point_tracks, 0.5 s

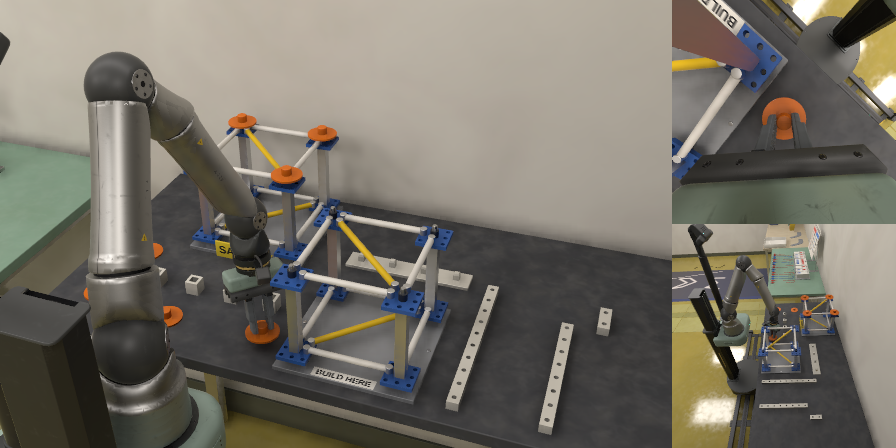R -141 191 1550, 9 91 40, -91 24 -34, 21. Base. Camera 1032, -2 -84 -54
0: (252.5, 267.2, 1.503)
1: (270.8, 320.4, 1.557)
2: (250.7, 326.4, 1.544)
base: (0.000, 0.000, 0.000)

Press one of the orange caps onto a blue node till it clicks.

0: (249.0, 207.3, 1.455)
1: (262.7, 265.9, 1.506)
2: (252.5, 268.7, 1.499)
